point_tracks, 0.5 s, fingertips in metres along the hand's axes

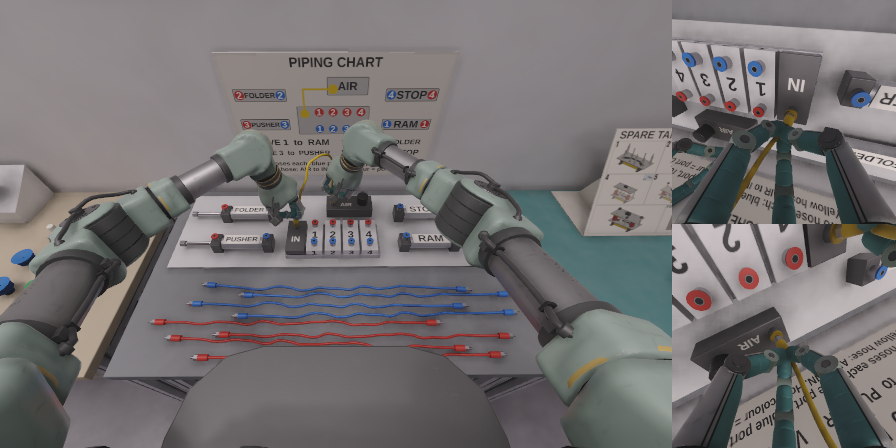R -4 -95 817, -27 34 90, -59 -80 13, 0, tips 0 -5 145, 7 6 148, -8 5 148. L -112 -27 760, 23 49 84, -78 61 -13, 0, tips 0 3 142, 7 -2 148, -6 -3 147. Base. Head 0 50. Camera 672, 0 -64 -77
0: (346.3, 168.5, 0.709)
1: (335.6, 192.8, 0.816)
2: (331.5, 187.3, 0.818)
3 thumb: (0.000, -0.005, 0.145)
4 index: (0.007, 0.006, 0.148)
5 middle: (-0.008, 0.005, 0.148)
10: (274.8, 186.3, 0.659)
11: (290.1, 215.3, 0.758)
12: (296.2, 210.8, 0.761)
13 thumb: (0.000, 0.003, 0.142)
14 index: (0.007, -0.002, 0.148)
15 middle: (-0.006, -0.003, 0.147)
base: (0.000, 0.000, 0.000)
head: (0.000, 0.874)

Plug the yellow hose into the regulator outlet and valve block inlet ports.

0: (345.1, 170.2, 0.715)
1: (335.3, 195.0, 0.821)
2: (331.2, 189.6, 0.824)
3 thumb: (0.000, -0.004, 0.144)
4 index: (-0.004, -0.002, 0.142)
5 middle: (0.003, -0.001, 0.142)
10: (275.1, 188.2, 0.666)
11: (283.3, 221.8, 0.762)
12: (301.6, 208.5, 0.771)
13 thumb: (0.000, -0.015, 0.129)
14 index: (-0.031, 0.018, 0.112)
15 middle: (0.030, 0.017, 0.112)
